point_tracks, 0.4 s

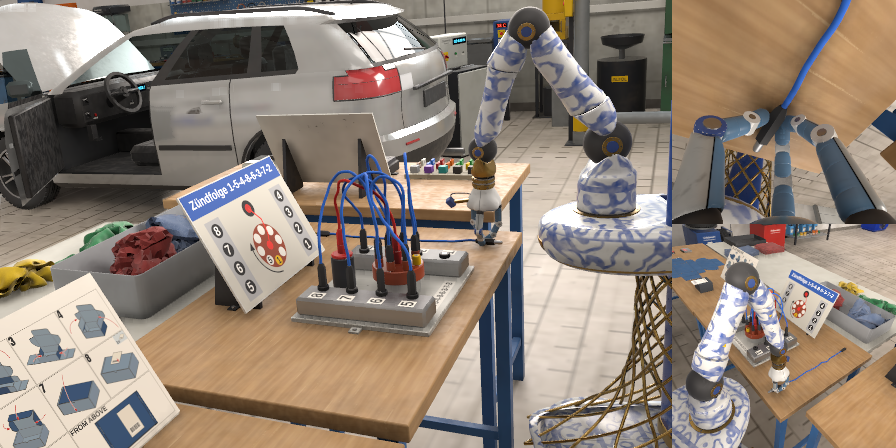R 405 38 1966, 10 92 37, 44 -37 82, 8, tips 0 -27 144, 4 1 146, -6 1 146. Base. Camera 1496, -9 -95 -30
0: (482.8, 195.5, 1.922)
1: (482.3, 238.9, 1.954)
2: (485.1, 234.9, 1.978)
3: (0.000, -0.027, 0.144)
4: (0.004, 0.001, 0.146)
5: (-0.006, 0.001, 0.146)
base: (0.000, 0.000, 0.000)

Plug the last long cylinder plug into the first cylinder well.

0: (479.1, 176.6, 1.930)
1: (468.5, 220.1, 1.961)
2: (478.2, 215.8, 1.993)
3: (0.000, -0.005, 0.134)
4: (-0.027, -0.015, 0.118)
5: (0.026, -0.015, 0.118)
base: (0.000, 0.000, 0.001)
